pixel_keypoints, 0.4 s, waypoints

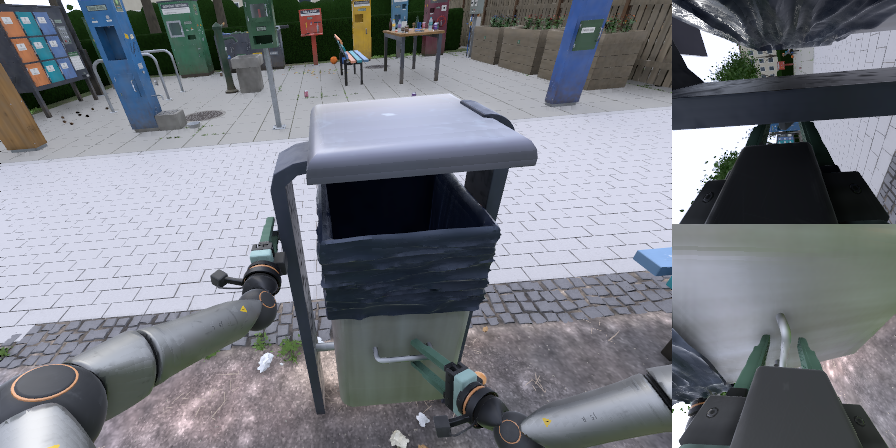R 176 283 685, -46 -20 87, 7 96 26, 41. L -144 16 714, -5 -55 83, 8 83 56, 40. Camera 1124, -7 -83 -55

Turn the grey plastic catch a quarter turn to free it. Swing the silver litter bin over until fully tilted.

R620740514576673514577704510 L430556525437510505436500536
